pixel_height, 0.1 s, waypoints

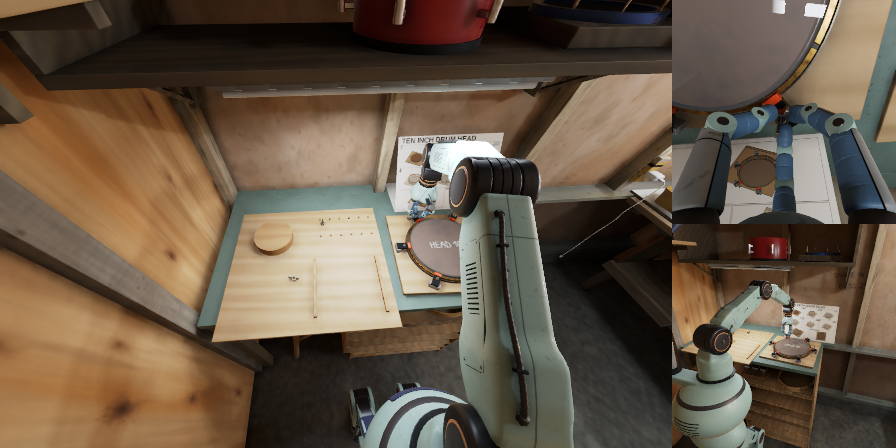R 313 642 592, 2 100 -3, -84 3 54, 12, tips 0 -16 146, 11 5 146, -11 7 145. Base. Head -5 50. Camera 707, 0 77 64, 100 0 0

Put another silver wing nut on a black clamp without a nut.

R416212070500580500488t500505497i497499499m502495498 B500500500 E500500
